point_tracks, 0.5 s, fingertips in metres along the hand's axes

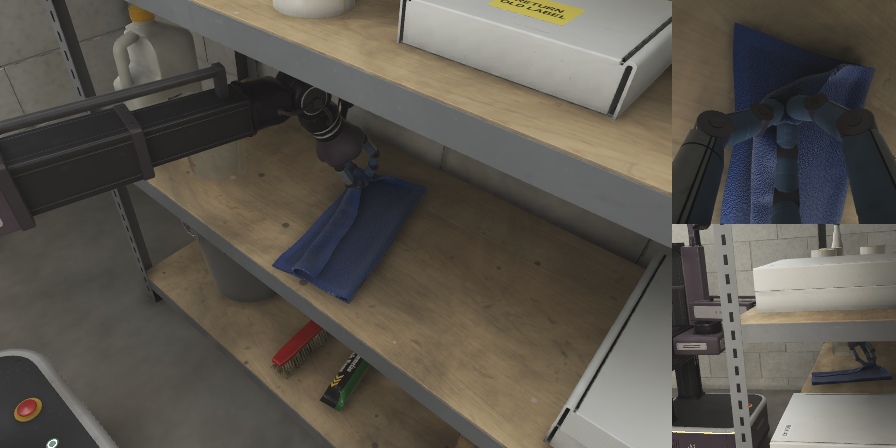R 50 -94 1006, 42 46 79, 68 42 -60, 5, tips 0 -9 147, 11 5 147, -7 8 147. Camera 1176, 1 -74 -67
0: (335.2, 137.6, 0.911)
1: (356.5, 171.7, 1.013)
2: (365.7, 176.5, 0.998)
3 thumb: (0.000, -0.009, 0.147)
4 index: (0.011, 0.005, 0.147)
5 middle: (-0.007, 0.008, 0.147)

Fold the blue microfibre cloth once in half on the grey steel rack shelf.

0: (335.2, 136.9, 0.850)
1: (378.0, 154.6, 0.941)
2: (385.6, 157.6, 0.927)
3 thumb: (0.000, 0.001, 0.142)
4 index: (-0.001, -0.001, 0.140)
5 middle: (0.004, -0.002, 0.139)
